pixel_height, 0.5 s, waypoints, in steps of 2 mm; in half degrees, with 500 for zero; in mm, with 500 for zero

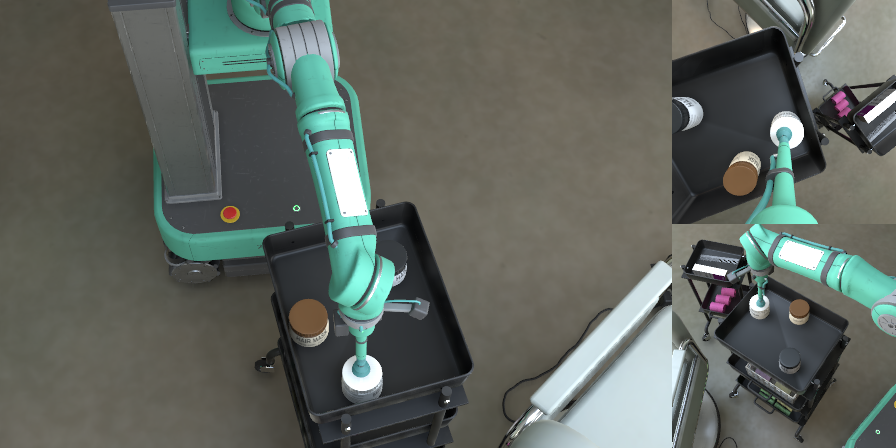R 41 1552 562, 2 100 -9, 10 -9 -99, 0. Camera 2291, 0 88 48, 100 0 0

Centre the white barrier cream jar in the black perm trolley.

R360360383500500500500
